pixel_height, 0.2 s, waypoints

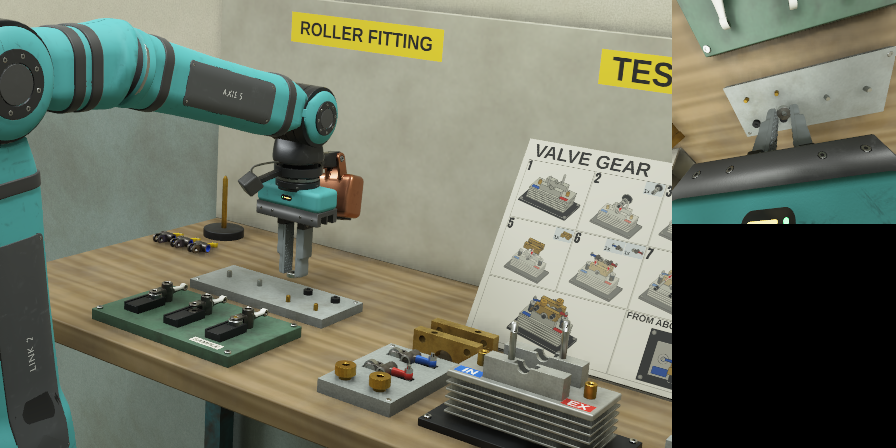R -33 489 1551, 0 100 0, -80 0 59, 18. Camera 551, 2 26 96, 100 -6 0

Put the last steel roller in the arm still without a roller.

R259269066500500500482
